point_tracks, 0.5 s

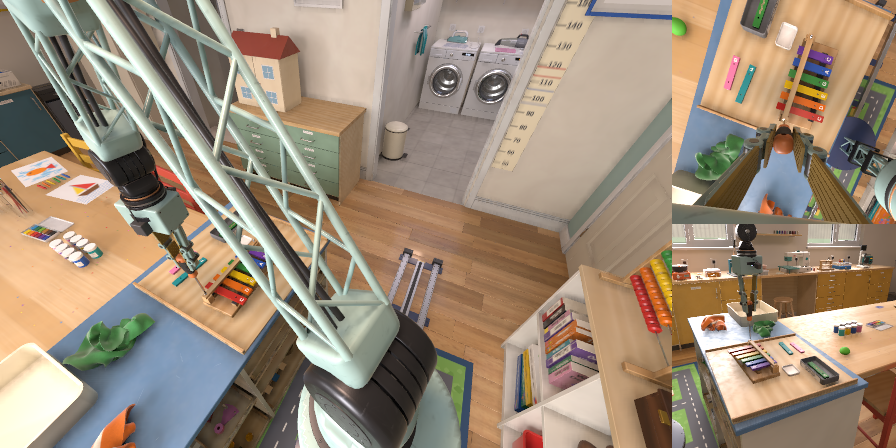R -449 109 805, 0 72 69, 97 17 -18, 31. Camera 1648, 0 -72 -69
0: (167.5, 231.6, 0.721)
1: (177.5, 257.9, 0.809)
2: (192.5, 261.2, 0.800)

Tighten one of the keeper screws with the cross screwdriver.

0: (168.9, 233.5, 0.728)
1: (183.2, 260.0, 0.814)
2: (188.4, 262.1, 0.808)
